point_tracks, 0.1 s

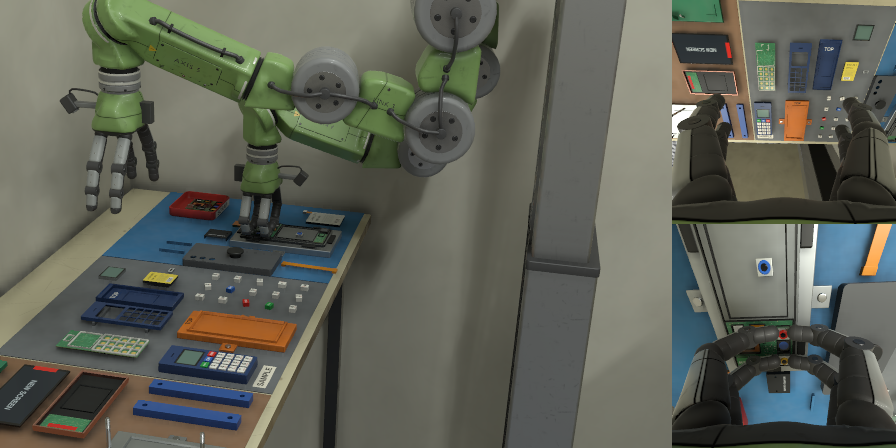R -147 18 1941, -4 93 36, -21 35 -91, 7, tips 18 -12 131, 18 11 131, -18 12 131, -18 -12 131. L -317 -55 1491, -4 93 36, 20 -35 92, 126, tips 18 74 147, 18 -74 147, -18 -74 147, -18 74 147. Base. Camera 1616, 4 -93 -37
0: (260.7, 173.5, 1.897)
1: (261.6, 229.5, 1.953)
2: (257.7, 234.5, 1.928)
3: (0.018, -0.012, 0.131)
4: (0.018, 0.011, 0.131)
5: (-0.018, 0.012, 0.131)
6: (-0.018, -0.012, 0.131)
10: (119.9, 107.9, 1.448)
11: (141.4, 171.2, 1.558)
12: (103.1, 202.1, 1.425)
13: (0.018, 0.074, 0.147)
14: (0.018, -0.074, 0.147)
15: (-0.018, -0.074, 0.147)
16: (-0.018, 0.074, 0.147)
base: (0.000, 0.000, 0.000)

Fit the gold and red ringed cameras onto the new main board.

0: (260.7, 174.0, 1.898)
1: (261.1, 230.6, 1.950)
2: (258.3, 234.3, 1.932)
3: (0.018, -0.010, 0.129)
4: (0.018, 0.008, 0.129)
5: (-0.018, 0.007, 0.129)
6: (-0.018, -0.007, 0.129)
10: (119.7, 108.0, 1.448)
11: (141.2, 171.3, 1.558)
12: (102.9, 202.2, 1.425)
